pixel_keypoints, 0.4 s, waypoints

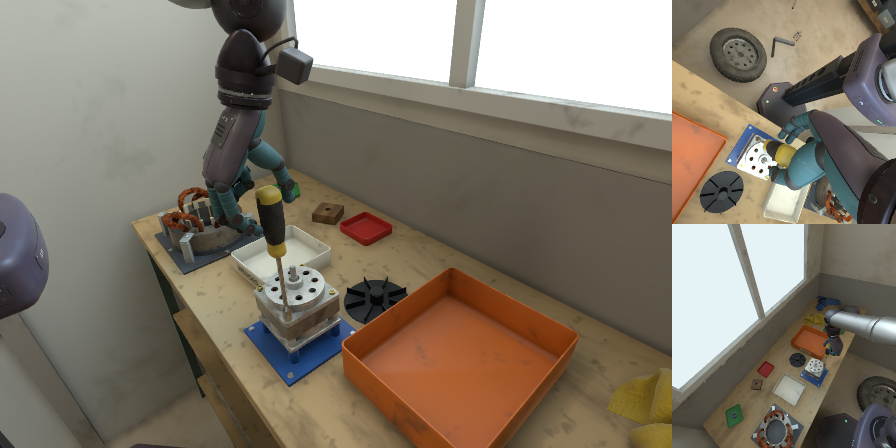R -88 -19 498, 36 62 70, -73 66 -20, 44, tips 15 17 124, 24 76 125, 6 76 125, -10 40 66, -22 39 60. Base. Camera 1360, -5 -86 -51

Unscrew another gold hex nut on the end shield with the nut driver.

R370374553451465481414497532t500500500i500501500m500500500r500500500l500500500 B500500500
